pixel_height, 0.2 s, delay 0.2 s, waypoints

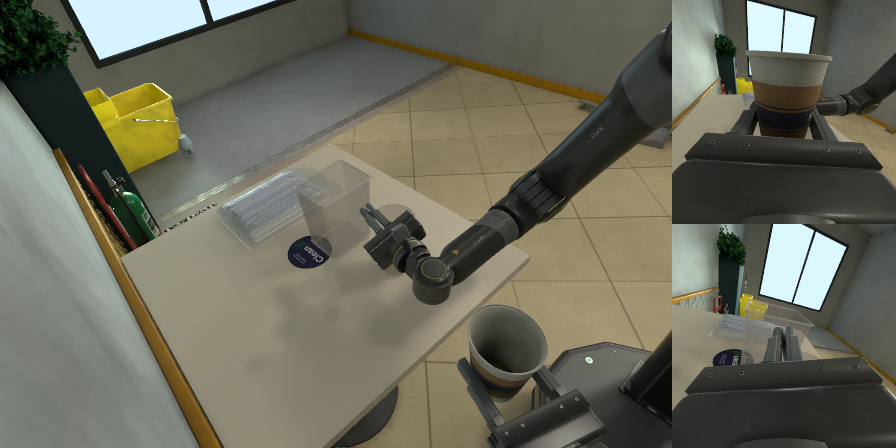R -2 554 623, -49 -7 87, 83 -37 43, 5. L 139 494 253, -35 -8 93, 94 0 35, 66. Camera 743, -9 68 73, 99 13 0

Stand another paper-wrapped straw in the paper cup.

R362185259500499500502 L491357249499500500498
